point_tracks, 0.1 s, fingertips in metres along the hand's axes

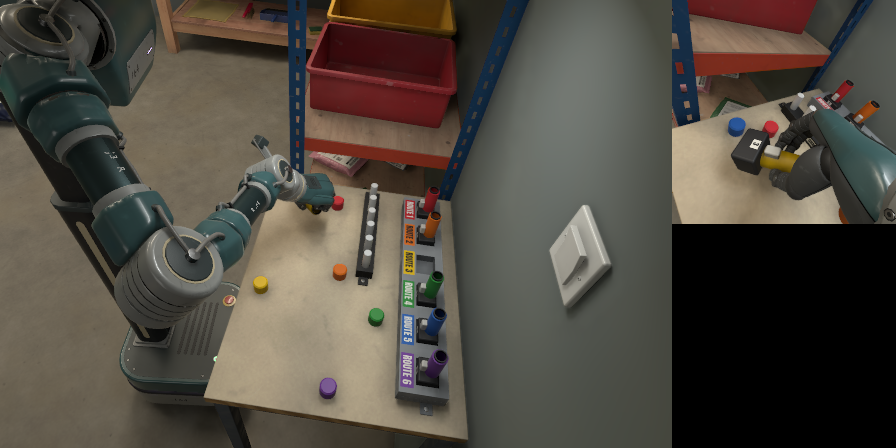R -58 -50 979, -11 43 89, 89 -35 28, 21, tips 15 27 124, 23 64 125, 6 63 124, -10 41 58, -21 41 52. Base. Camera 786, 7 -66 -75
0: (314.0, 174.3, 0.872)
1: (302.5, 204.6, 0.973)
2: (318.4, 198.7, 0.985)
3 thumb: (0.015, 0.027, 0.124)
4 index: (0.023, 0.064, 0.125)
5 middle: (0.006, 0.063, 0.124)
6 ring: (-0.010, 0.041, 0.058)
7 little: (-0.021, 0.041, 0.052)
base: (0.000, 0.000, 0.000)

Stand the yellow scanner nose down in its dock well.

0: (314.7, 174.0, 0.869)
1: (306.2, 203.6, 0.973)
2: (316.5, 199.7, 0.981)
3 thumb: (0.016, 0.048, 0.117)
4 index: (0.022, 0.053, 0.121)
5 middle: (0.006, 0.053, 0.120)
6 ring: (-0.010, 0.042, 0.056)
7 little: (-0.021, 0.042, 0.052)
